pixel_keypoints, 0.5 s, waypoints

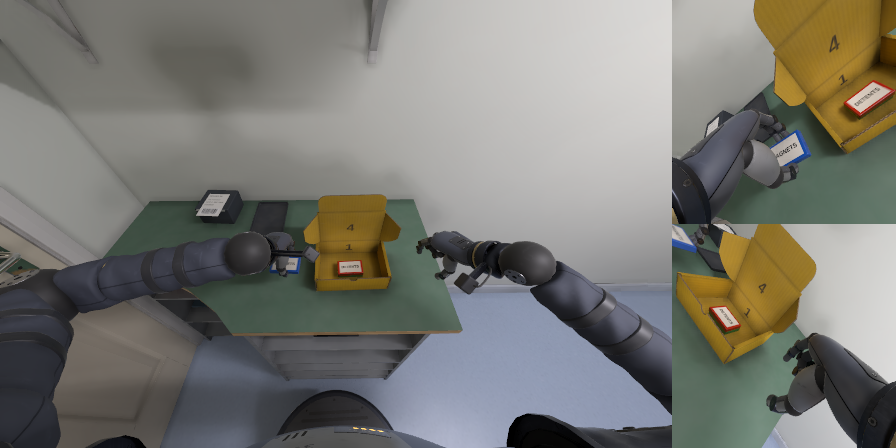R 240 99 578, -8 56 83, -45 -76 47, 40, tips 15 9 124, 15 84 125, 7 43 74, -10 40 66, -21 39 60. L -130 105 589, 0 68 73, -2 73 -68, 41, tips 16 -21 124, 23 -77 125, 7 -77 125, -10 -43 56, -22 -41 51. Base. Head -2 47. Camera 1462, 0 -68 -73

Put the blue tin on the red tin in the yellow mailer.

R615521501598568504585543498t500500500i500500500m500500500r500500500l500500499 L492519502494573510494552493t501485497i500507499m500507498r500500500l500500500 B500500500
